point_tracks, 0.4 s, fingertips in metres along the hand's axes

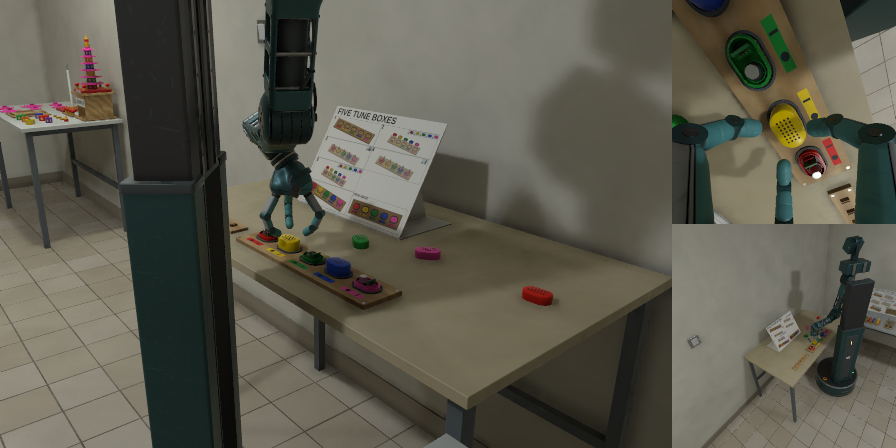R -101 17 1331, -2 95 31, -94 -12 32, 56, tips 0 -36 142, 32 18 142, -31 18 142. Base. Camera 495, 0 -95 -32
0: (290.0, 179.0, 1.294)
1: (305.8, 232.9, 1.319)
2: (275.0, 228.6, 1.343)
3 thumb: (0.000, -0.036, 0.142)
4 index: (0.032, 0.018, 0.142)
5 middle: (-0.031, 0.018, 0.142)
base: (0.000, 0.000, 0.000)

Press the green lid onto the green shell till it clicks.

0: (322.4, 167.0, 1.311)
1: (338.9, 219.2, 1.344)
2: (306.0, 217.9, 1.351)
3 thumb: (0.000, -0.036, 0.141)
